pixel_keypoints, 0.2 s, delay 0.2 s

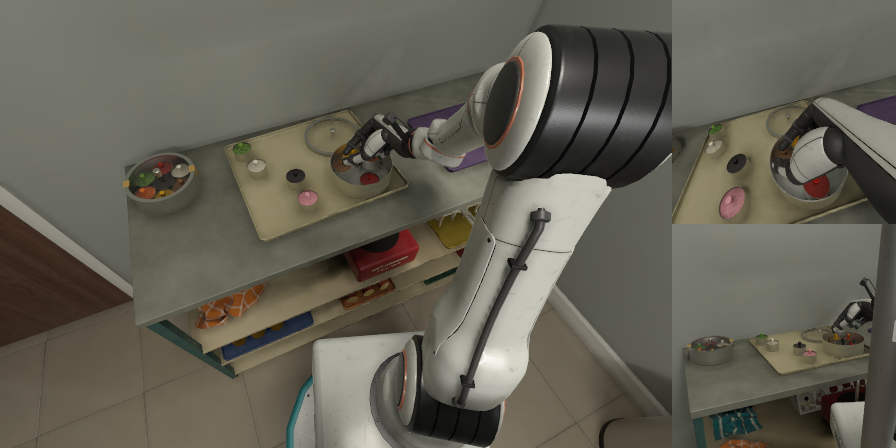R 34 -185 849, -70 37 61, 7 -82 57, 5, tips 22 47 176, 22 85 178, 9 61 100, -14 58 87, -31 56 81. Camera 716, 0 -57 -82

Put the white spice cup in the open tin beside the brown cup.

R510343530478391517478382516t500500500i500500500m500499505r500500505l501500503
